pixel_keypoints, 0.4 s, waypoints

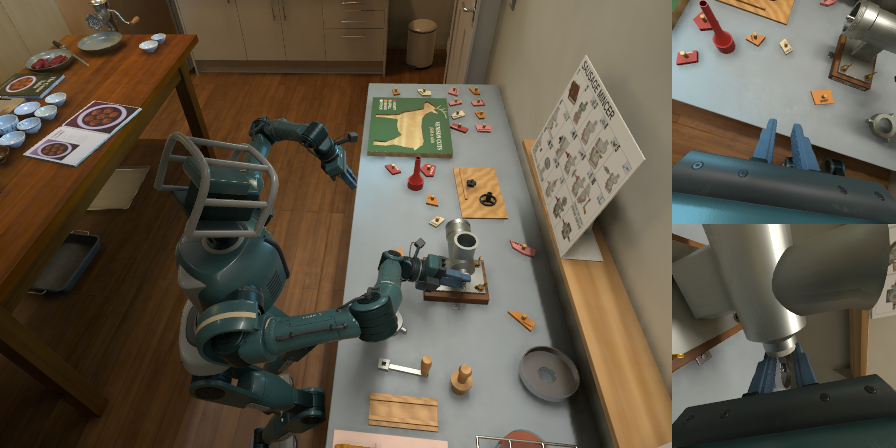R 351 158 1173, 97 23 8, 21 -65 -73, 23. L 52 -132 1342, 54 58 61, 0 73 -69, 21. Base. Camera 1118, -5 -69 -73

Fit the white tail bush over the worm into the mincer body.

R577573491616594494624578489 L495398501516442501515430501 B500500500
